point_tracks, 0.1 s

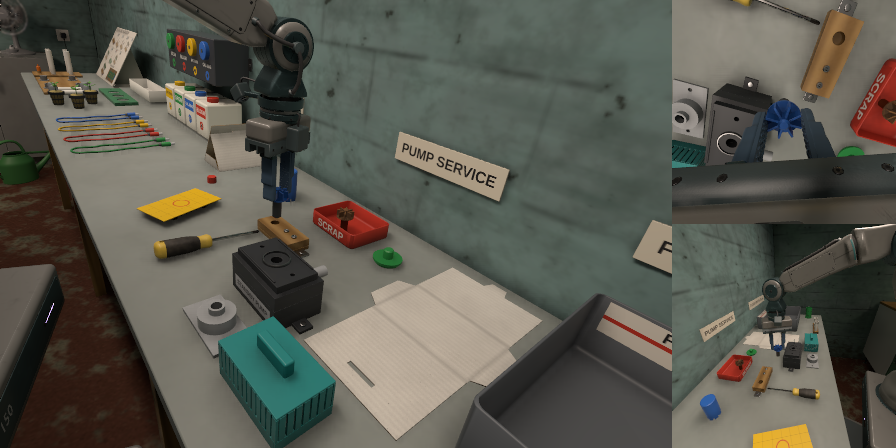R -99 -59 648, -10 88 46, 48 -36 80, 34. Base. Camera 400, 10 -88 -46
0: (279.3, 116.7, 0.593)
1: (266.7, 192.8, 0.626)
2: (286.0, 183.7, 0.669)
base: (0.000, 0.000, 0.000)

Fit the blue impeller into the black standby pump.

0: (280.3, 114.7, 0.538)
1: (267.5, 197.6, 0.574)
2: (286.2, 188.6, 0.612)
